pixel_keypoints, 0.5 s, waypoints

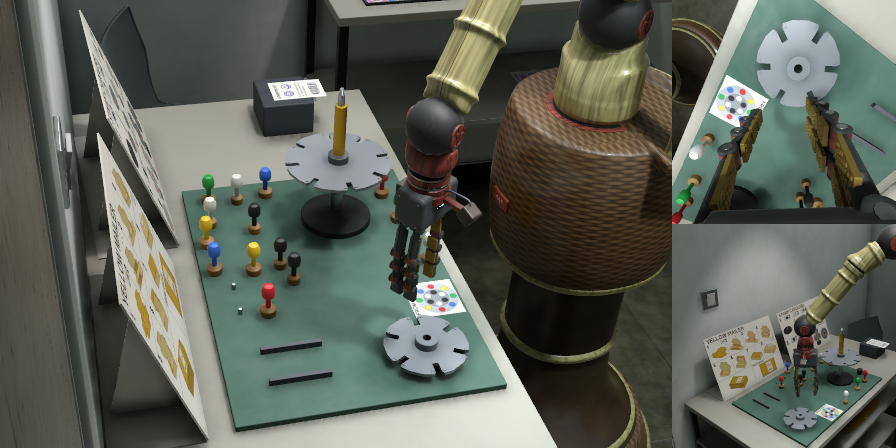R 129 81 1602, -4 79 61, -66 44 -61, 54. Base. Camera 1146, 4 -80 -60

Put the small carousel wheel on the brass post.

R599543492602613493579652489 B500500500
